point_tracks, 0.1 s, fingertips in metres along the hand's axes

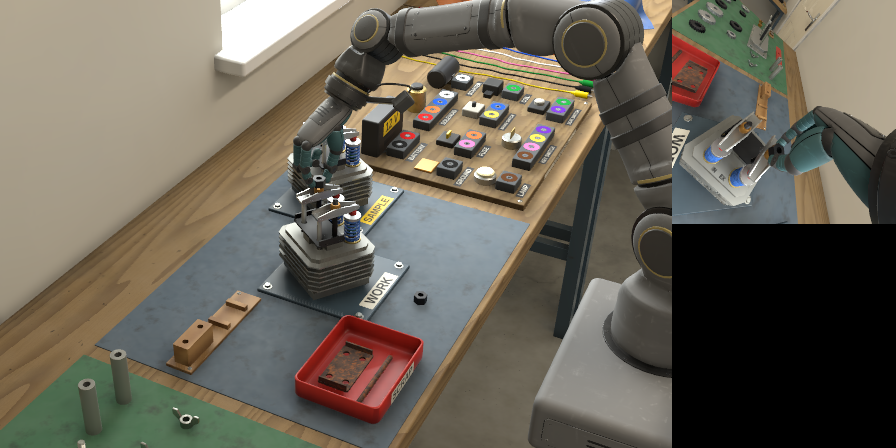R -25 -64 1418, -1 83 55, -84 28 -45, 5, tips 12 26 105, 13 50 105, 5 36 61. Base. Camera 887, 2 -83 -55
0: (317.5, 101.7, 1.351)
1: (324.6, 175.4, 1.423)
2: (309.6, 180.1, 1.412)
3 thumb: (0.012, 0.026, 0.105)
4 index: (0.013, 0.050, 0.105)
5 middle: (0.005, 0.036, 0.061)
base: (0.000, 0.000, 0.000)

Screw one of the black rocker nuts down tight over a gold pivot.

0: (318.2, 101.2, 1.352)
1: (324.8, 177.4, 1.418)
2: (310.7, 177.2, 1.418)
3 thumb: (0.015, 0.043, 0.099)
4 index: (0.016, 0.035, 0.099)
5 middle: (0.005, 0.036, 0.058)
